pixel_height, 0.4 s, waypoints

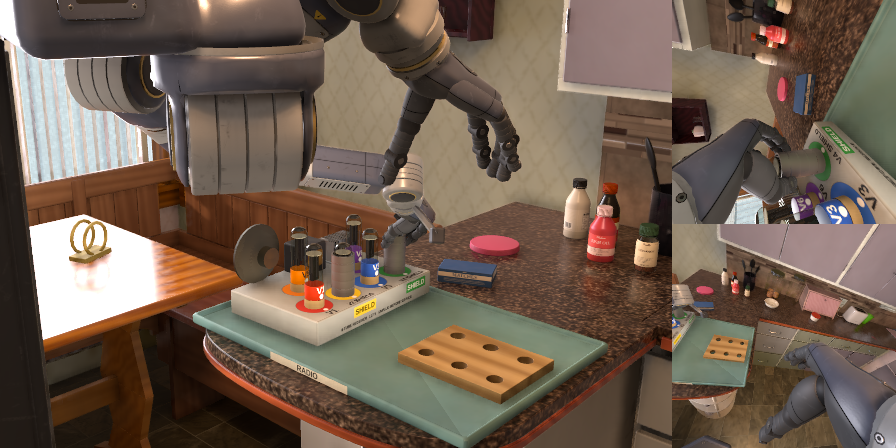R 105 189 803, -9 96 25, 91 -2 42, 96, tips 15 -12 123, 21 106 124, 4 106 125, -13 107 122, -28 104 102. L 116 484 1452, -41 76 50, -75 3 -67, 33, tips 13 -21 124, 22 -69 125, 6 -69 125, -11 -43 56, -22 -42 51. Base. Camera 603, 0 30 95, 100 0 0

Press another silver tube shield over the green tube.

R440166414500500500500t500500500 L396245108498500500485t508460485i498521493m499519492r500500500l500500500 B500500500
